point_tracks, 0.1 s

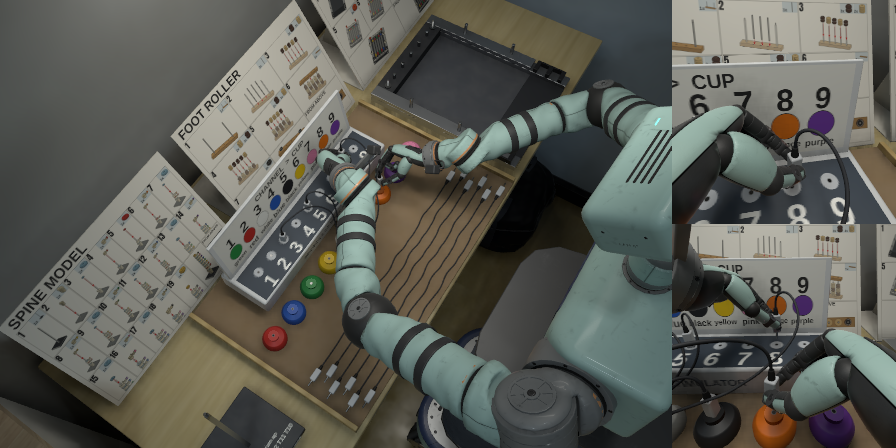R 100 -101 1372, -57 66 48, -57 -74 35, 2, tips 14 29 104, 13 49 105, 6 38 53. L 11 -153 1378, 32 -28 91, 92 32 -23, 2, tips 14 -29 104, 13 -50 105, 5 -38 53. Base. Camera 1273, -5 -44 -90
0: (415.8, 136.7, 1.314)
1: (384.0, 180.5, 1.368)
2: (378.0, 173.2, 1.376)
3: (0.014, 0.029, 0.104)
4: (0.013, 0.049, 0.105)
5: (0.006, 0.038, 0.053)
10: (321.3, 163.9, 1.269)
11: (344.5, 154.7, 1.375)
12: (335.3, 151.7, 1.380)
13: (0.014, -0.029, 0.104)
14: (0.013, -0.050, 0.105)
15: (0.005, -0.038, 0.053)
base: (0.000, 0.000, 0.000)

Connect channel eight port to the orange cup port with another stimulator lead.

0: (416.2, 138.6, 1.318)
1: (383.9, 181.5, 1.373)
2: (378.4, 174.8, 1.380)
3: (0.014, 0.035, 0.102)
4: (0.015, 0.042, 0.103)
5: (0.006, 0.038, 0.054)
10: (321.3, 165.3, 1.273)
11: (344.0, 155.9, 1.380)
12: (335.6, 153.2, 1.384)
13: (0.015, -0.036, 0.102)
14: (0.015, -0.044, 0.103)
